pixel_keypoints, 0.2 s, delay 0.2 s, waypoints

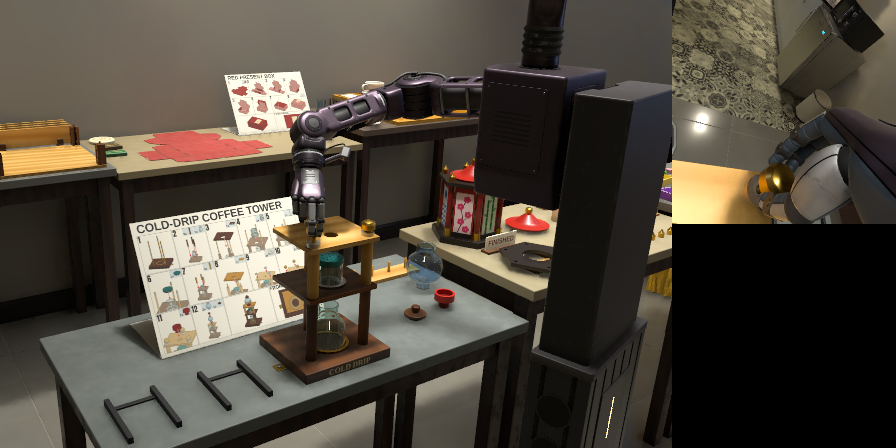R -42 9 1364, -4 94 33, 8 33 -94, 22, tips 12 20 104, 20 54 106, 4 56 105, -9 36 47, -18 35 43. Base. Camera 777, 3 -94 -33

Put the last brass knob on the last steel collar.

R480424502477508497478515507t501511498i500494499m501495498r500500500l501499500 B500500500
